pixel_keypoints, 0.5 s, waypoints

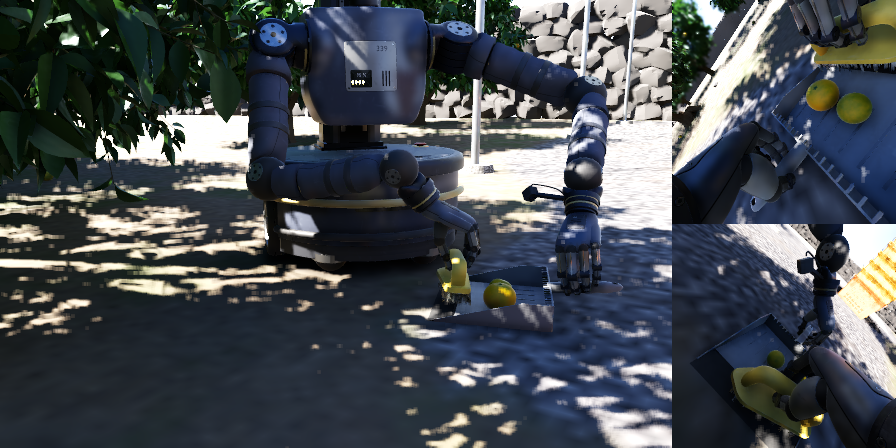R 236 77 1162, 7 98 21, 100 -6 -6, 2, tips 16 36 124, 21 56 126, 4 51 124, -13 50 121, -28 61 109. L 445 116 1122, 13 98 13, 53 -19 83, 18, tips 13 -30 124, 21 -64 125, 5 -61 125, -12 -57 120, -28 -59 109. Camera 409, -1 -98 -21

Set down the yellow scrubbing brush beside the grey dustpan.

R565469521563557520572557521t502513496i499489496m500500500r501499499l500499500 L728498499735589494733594505t503477493i500519493m500504498r500500500l500500500
